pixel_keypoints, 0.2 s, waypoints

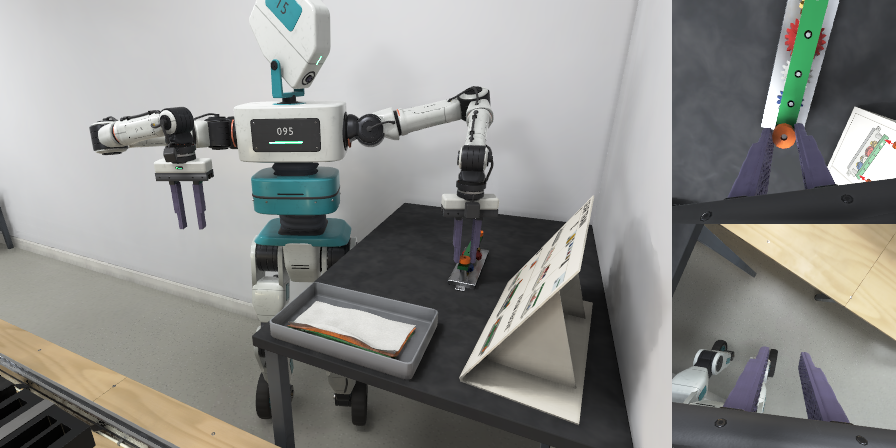R -370 -1 1049, 2 94 35, -100 -1 8, 40. L 334 86 1054, 3 94 35, 99 1 -11, 28. Base. Camera 538, -3 -94 -35

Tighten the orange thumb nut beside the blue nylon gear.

R350430499368498500346498499 L630483499639548499614548500 B500500500
